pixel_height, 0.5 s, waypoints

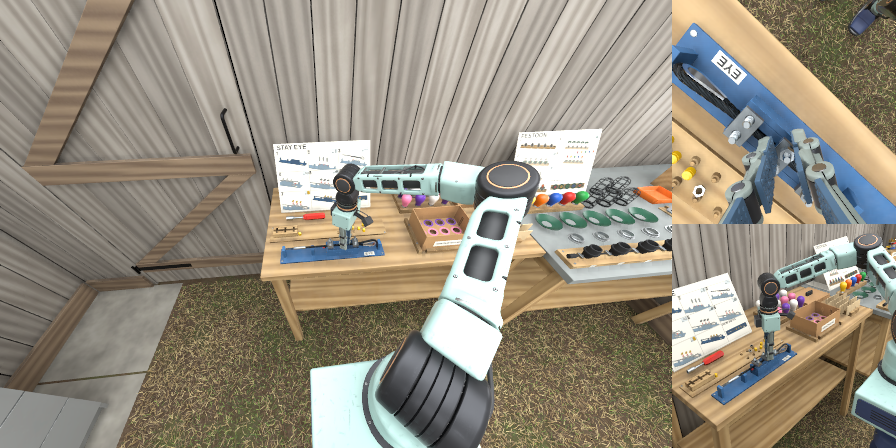R 34 646 520, 0 100 1, -44 1 -90, 18. Base. Camera 725, 0 73 69, 100 0 0

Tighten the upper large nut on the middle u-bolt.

R344241080500534501492 B500500500
